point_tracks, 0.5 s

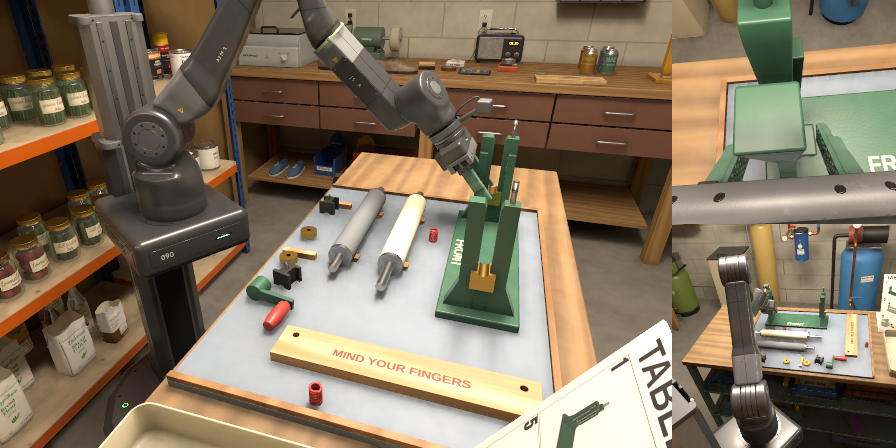R 299 -70 922, 60 78 18, -32 44 -84, 64. Base. Camera 468, -1 -88 -47
0: (451.0, 139.2, 0.901)
1: (485.6, 180.2, 0.957)
2: (483.3, 196.1, 0.887)
base: (0.000, 0.000, 0.000)

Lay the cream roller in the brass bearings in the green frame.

0: (424.3, 108.2, 0.885)
1: (460.7, 152.2, 0.941)
2: (453.0, 167.7, 0.875)
